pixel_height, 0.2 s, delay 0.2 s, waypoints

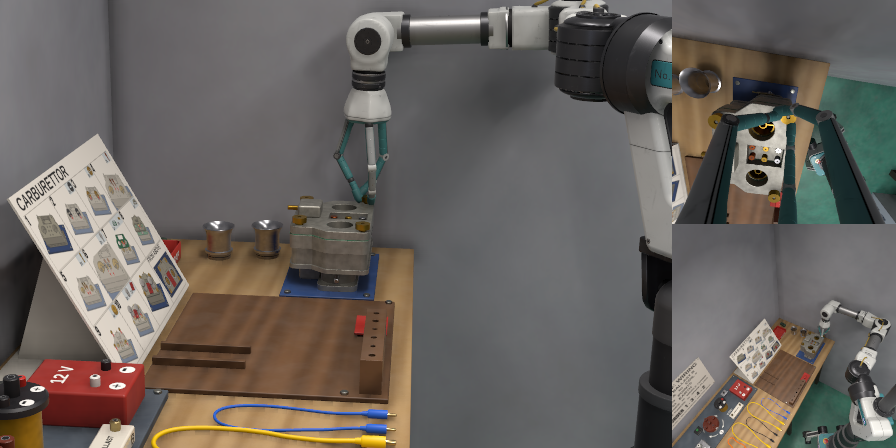R 63 525 1973, -1 100 5, 90 2 -43, 13, tips 0 -7 200, 4 -15 196, -3 15 199. Base. Camera 644, 1 28 96, 100 -2 0

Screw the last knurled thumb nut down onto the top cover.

R366194122501500499491t500497499i501502500m498500499 B500499500
